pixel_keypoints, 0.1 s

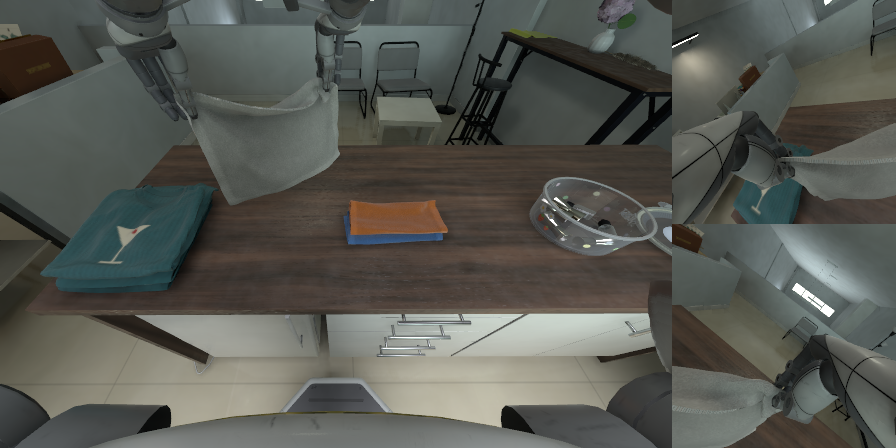R -23 -321 502, -8 50 86, -16 -86 48, 0, tips 16 36 133, 26 52 135, 7 52 136, -11 51 132. L -267 -208 405, 0 60 80, 72 55 -41, 0, tips 18 -44 134, 27 -54 136, 5 -51 134, -11 -51 131. Base. Head 0 49. Camera 1379, 0 -66 -75

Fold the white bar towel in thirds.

R485186514484293512483285512t504538481i492478488m499488493r500500500 L304203496353336497348330496t505460477i491525487m500511494r500500500 B500500500 E500500
